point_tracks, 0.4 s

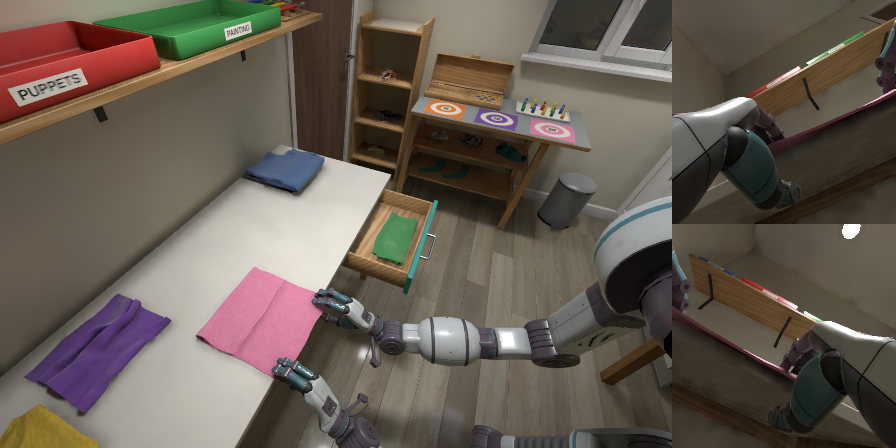R -48 264 993, -95 -10 31, -12 -78 -61, 56, tips 21 20 153, 30 96 155, 6 97 155. L -136 399 843, -86 -23 46, 13 77 63, 56, tips 22 -20 153, 30 -97 155, 6 -97 155. Base. Camera 1649, 4 -73 -68
0: (356.5, 314.1, 0.956)
1: (321.4, 314.2, 1.017)
2: (317.8, 299.2, 0.970)
3: (0.021, 0.020, 0.153)
4: (0.030, 0.096, 0.155)
5: (0.006, 0.097, 0.155)
10: (321.9, 394.0, 0.788)
11: (287.5, 379.0, 0.867)
12: (280.9, 365.4, 0.819)
13: (0.022, -0.020, 0.153)
14: (0.030, -0.097, 0.155)
15: (0.006, -0.097, 0.155)
base: (0.000, 0.000, 0.000)

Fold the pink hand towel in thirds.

0: (357.1, 314.6, 0.957)
1: (321.9, 314.2, 1.016)
2: (318.6, 300.3, 0.973)
3: (0.021, 0.023, 0.153)
4: (0.030, 0.094, 0.154)
5: (0.006, 0.094, 0.154)
10: (322.9, 394.3, 0.788)
11: (288.2, 378.8, 0.866)
12: (282.0, 366.1, 0.821)
13: (0.022, -0.022, 0.153)
14: (0.030, -0.095, 0.155)
15: (0.006, -0.094, 0.154)
